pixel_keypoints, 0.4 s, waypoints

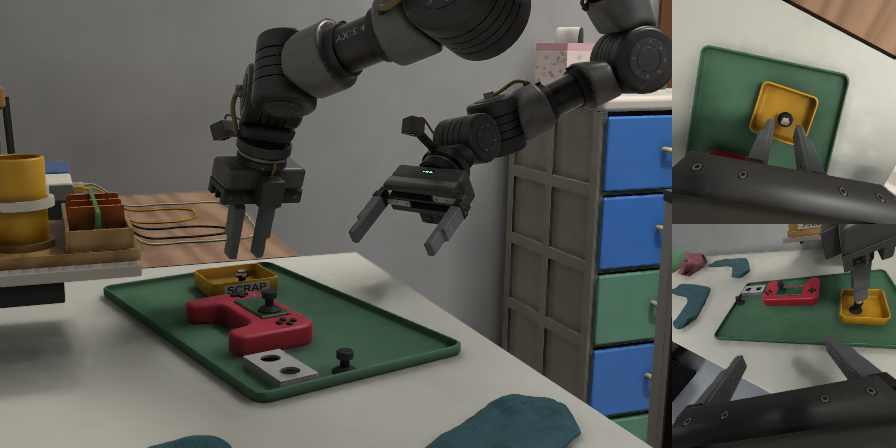R 76 18 1142, -53 66 -53, -78 -12 62, 110. L -120 31 1151, -21 90 39, 84 -4 54, 28. Camera 1108, 0 -98 -20

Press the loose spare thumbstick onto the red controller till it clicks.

R600433500 L460401373468550369432555367
